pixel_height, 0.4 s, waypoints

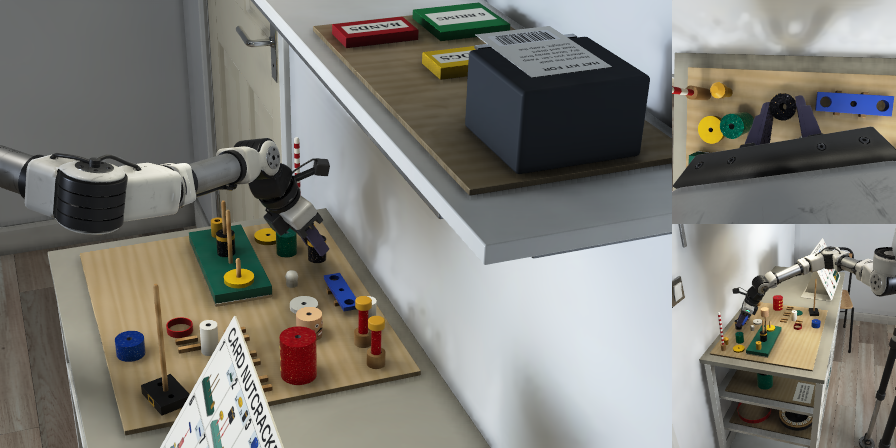R -42 978 1722, 42 86 28, 56 0 -83, 32. Base. Camera 1044, 0 48 88, 100 1 0

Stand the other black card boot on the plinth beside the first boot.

R279209135500448500498 B500500500
